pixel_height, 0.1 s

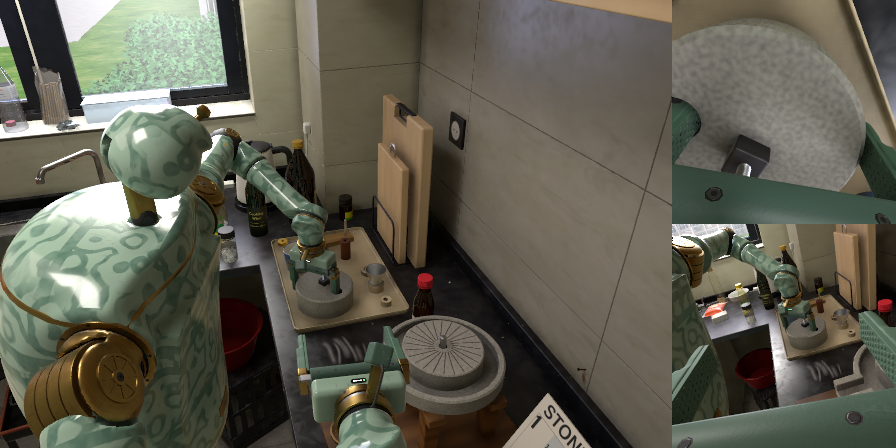R -2 500 548, -13 7 99, 99 2 13, 110. L -80 819 1094, 1 100 0, -88 1 48, 109. Base. Camera 863, -2 49 87, 100 3 0

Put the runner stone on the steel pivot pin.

R344340363500500500500 L314285060501498501490 B500500500
